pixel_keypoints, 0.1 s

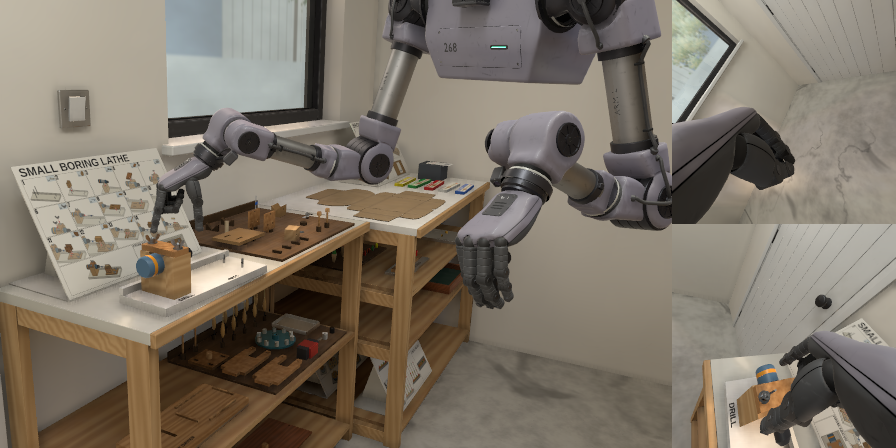R -321 1 1231, -7 97 24, -95 1 -32, 49, tips 15 4 127, 25 93 128, 5 44 74, -11 40 66, -27 38 59. L 196 94 794, 7 99 13, 87 -12 48, 0, tips 15 -41 124, 21 -51 125, 5 -50 125, -11 -51 122, -29 -52 109. Base. Camera 493, 4 -97 -25

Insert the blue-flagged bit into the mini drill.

R342411500364499503318499497t501484496i502512497m500500500r500500500l500500500 Lt500497498i500503499m500501500r500500500l500500500 B500500500
